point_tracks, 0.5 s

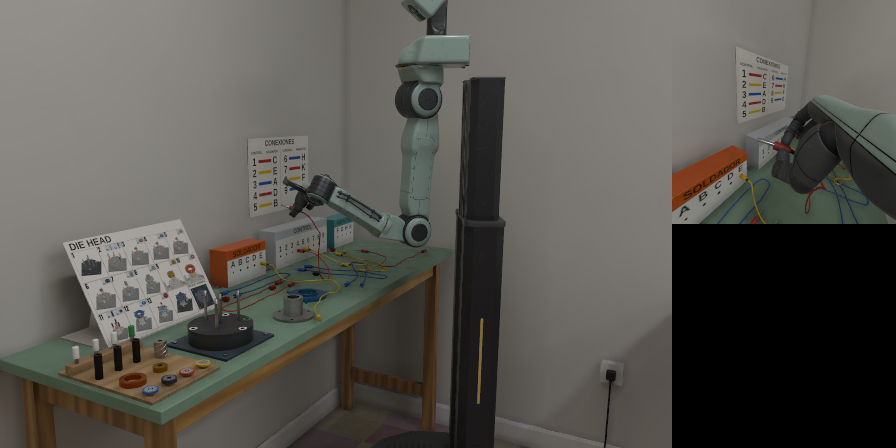R -140 -45 2051, -48 61 63, 26 -58 77, 0, tips 23 41 129, 25 67 130, 8 54 76, -13 52 67. Base. Camera 586, 0 -98 -18
0: (309.7, 186.4, 1.976)
1: (292.5, 211.4, 2.043)
2: (294.4, 208.0, 2.058)
3: (0.023, 0.041, 0.129)
4: (0.025, 0.067, 0.130)
5: (0.008, 0.054, 0.076)
6: (-0.013, 0.052, 0.067)
base: (0.000, 0.000, 0.000)

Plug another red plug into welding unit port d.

0: (294.8, 213.9, 2.029)
1: (281.6, 241.3, 2.088)
2: (284.0, 238.6, 2.104)
3: (0.025, 0.049, 0.125)
4: (0.027, 0.059, 0.126)
